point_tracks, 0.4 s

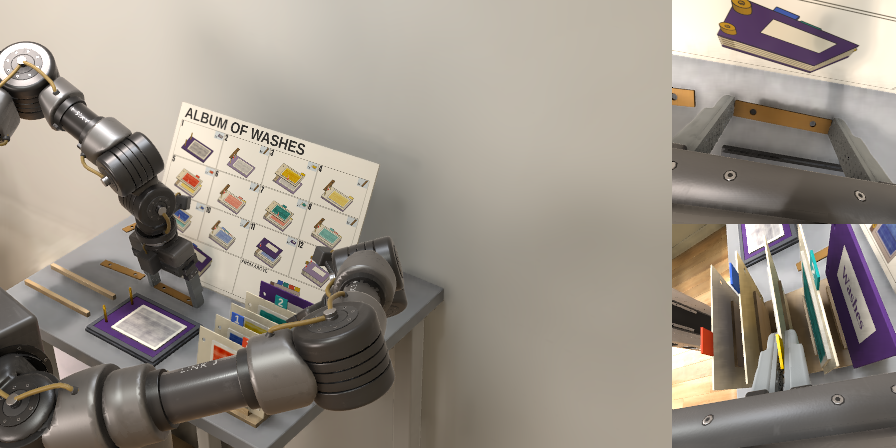R -78 178 1648, -66 43 62, 59 -22 78, 4. L -281 114 1894, 13 75 65, 79 32 -52, 96. Camera 1136, -2 -84 -54
0: (335.8, 310.5, 1.573)
1: (279.0, 342.4, 1.638)
2: (288.8, 337.6, 1.657)
10: (158.7, 237.5, 1.816)
11: (198.5, 299.8, 1.864)
12: (151.3, 276.7, 1.924)

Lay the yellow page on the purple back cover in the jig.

0: (339.7, 281.9, 1.557)
1: (283.1, 315.0, 1.623)
2: (291.5, 311.1, 1.639)
10: (155.6, 220.7, 1.796)
11: (195.6, 283.4, 1.846)
12: (147.8, 261.8, 1.902)
